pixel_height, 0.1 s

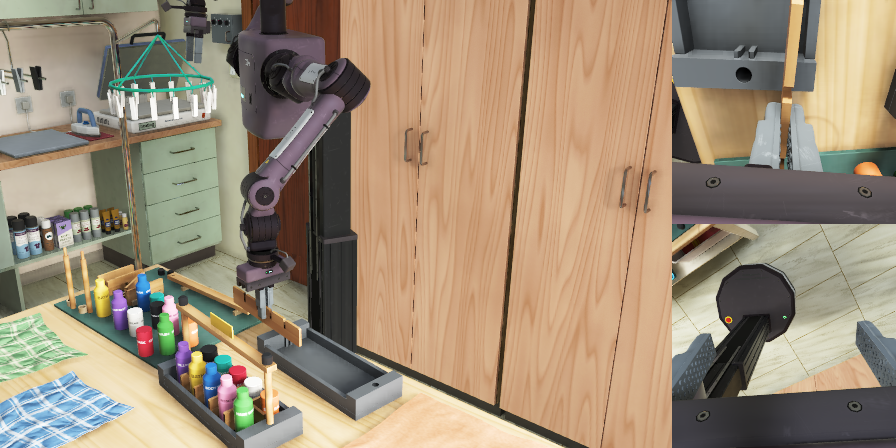R -436 261 2198, -9 99 -10, -39 6 92, 110. L -162 726 1417, 0 100 1, -79 0 -62, 5. Base. Camera 827, 0 34 94, 100 0 0

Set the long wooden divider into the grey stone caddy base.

R193057566 L282317102499498500495 B500500500
